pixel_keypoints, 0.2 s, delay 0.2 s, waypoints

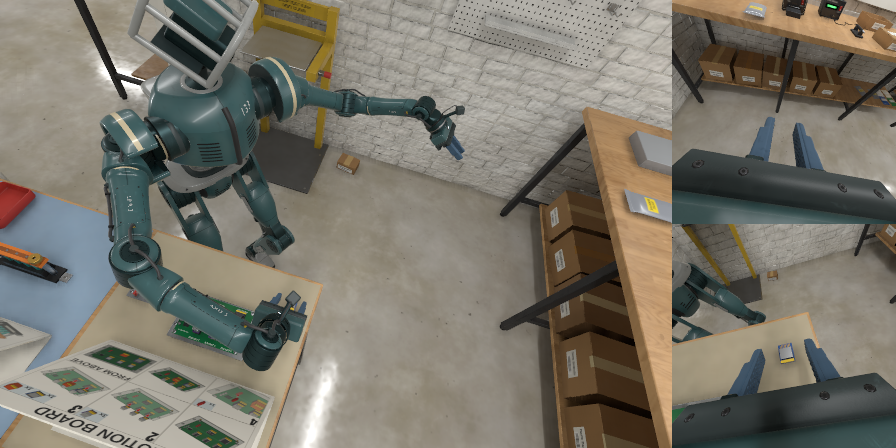R -115 199 834, 12 -19 97, 95 31 -6, 56. L 432 -248 1155, 69 62 36, -38 74 -55, 27. Base. Camera 888, 13 -54 -83

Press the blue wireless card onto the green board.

R440650514443609512465621512 L602356499620399500623387500 B500500500
